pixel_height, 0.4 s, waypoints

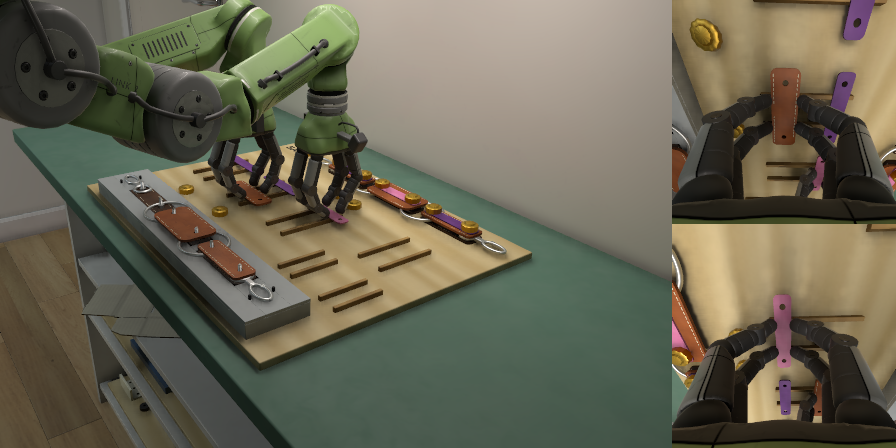R -8 409 926, 0 100 0, -81 0 -59, 13, tips 19 -15 146, 18 14 146, -18 15 146, -18 -15 146. L -138 407 993, 0 100 0, 81 0 59, 26, tips 19 21 147, 18 -21 146, -18 -21 146, -18 21 146. Base. Camera 442, 1 43 90, 100 -2 0

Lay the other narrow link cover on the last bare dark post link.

R325203033500500500492t500504500i500496500m500495500r500504500 L247184035500500500491t500495500i500504500m500504500r500495500 B500500500
